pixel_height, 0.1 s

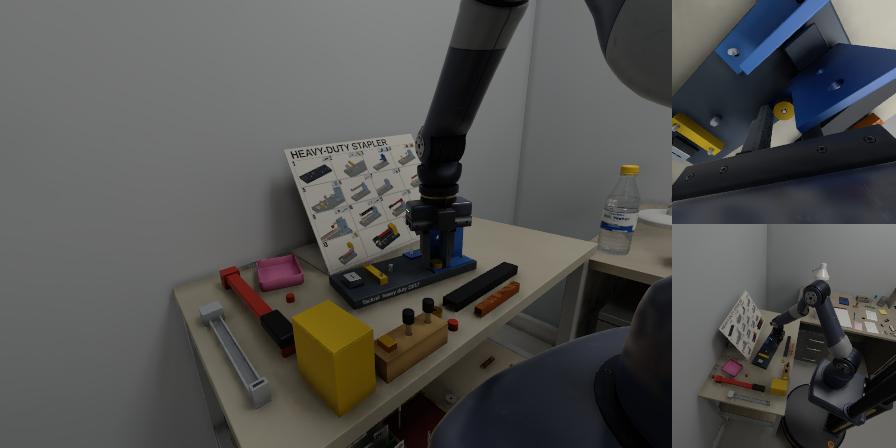R 178 276 565, 0 100 0, 100 0 5, 31. Camera 318, -2 31 95, 100 8 0

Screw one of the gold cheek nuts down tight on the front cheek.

R435259042500466500469
